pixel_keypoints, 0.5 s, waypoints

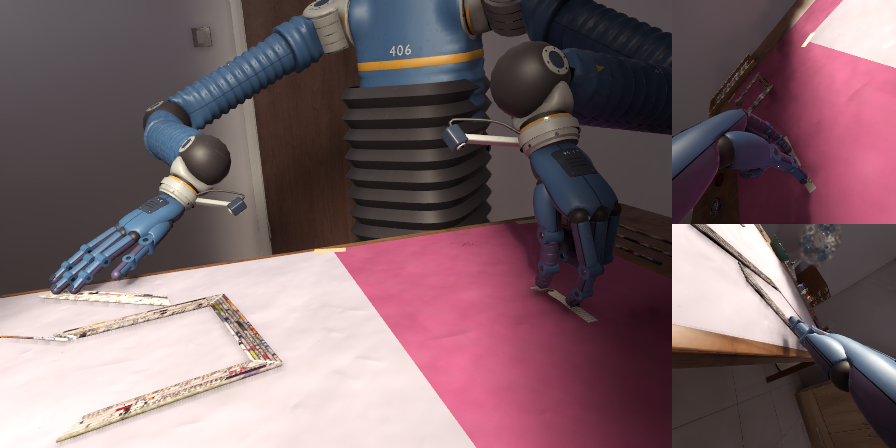R -308 105 814, -20 96 19, -57 5 -82, 31, tips 62 120 83, 27 160 112, 4 172 118, -18 163 112. L 248 66 575, 6 93 36, -26 -33 91, 16, tips 16 -20 145, 15 -69 143, 6 -34 81, -9 -31 70. Camera 1014, -8 -96 -28

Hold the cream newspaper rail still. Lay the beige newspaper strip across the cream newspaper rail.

R317489500320594498294600503t500500500i501499502m500500499r500500500 L718423531699564526721585519t499503500i500501500m500499500r500500500
